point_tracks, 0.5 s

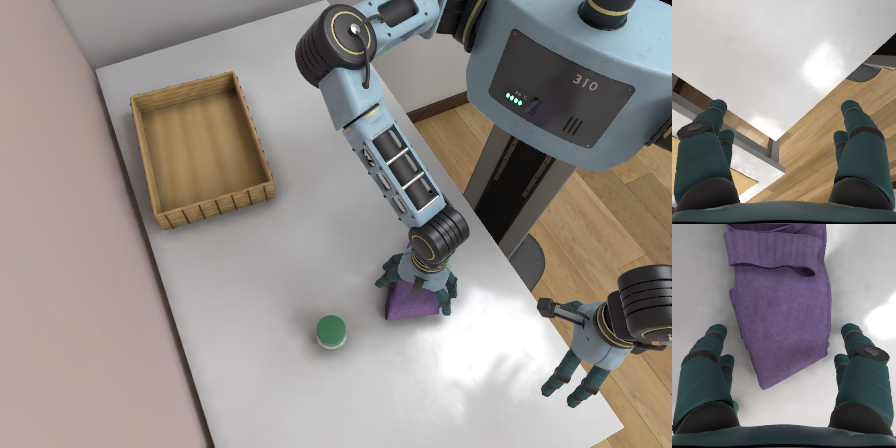R 151 120 909, 0 47 88, 91 36 -19, 112, tips 19 -66 131, 19 66 131, -19 66 131, -19 -66 131. L 349 191 723, 0 48 88, 41 -80 44, 112, tips 19 66 132, 19 -66 131, -19 -66 131, -19 66 131. Base. Camera 886, 0 -48 -88
0: (426.2, 260.8, 0.803)
1: (382.8, 273.3, 0.922)
2: (449.1, 300.5, 0.896)
3: (0.019, -0.066, 0.131)
4: (0.019, 0.066, 0.131)
5: (-0.019, 0.066, 0.131)
6: (-0.019, -0.066, 0.131)
10: (609.7, 328.2, 0.617)
11: (577.5, 312.3, 0.751)
12: (560.4, 393.6, 0.694)
13: (0.019, 0.066, 0.132)
14: (0.019, -0.066, 0.131)
15: (-0.019, -0.066, 0.131)
16: (-0.019, 0.066, 0.131)
base: (0.000, 0.000, 0.000)

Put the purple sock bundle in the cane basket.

0: (424.9, 263.4, 0.816)
1: (382.2, 275.6, 0.934)
2: (447.6, 302.5, 0.908)
3: (0.019, -0.060, 0.131)
4: (0.019, 0.060, 0.131)
5: (-0.019, 0.060, 0.131)
6: (-0.019, -0.060, 0.131)
10: (609.5, 328.2, 0.617)
11: (577.4, 312.3, 0.752)
12: (560.3, 393.5, 0.694)
